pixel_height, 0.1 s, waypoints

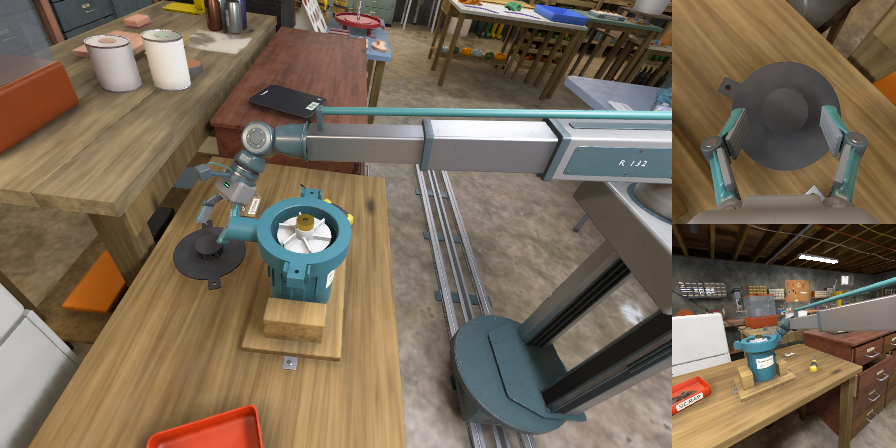R -220 542 521, -44 76 -47, -73 1 69, 76. Base. Camera 607, 8 69 72, 99 -11 0

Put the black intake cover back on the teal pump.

R208243028501499500500 B500500500
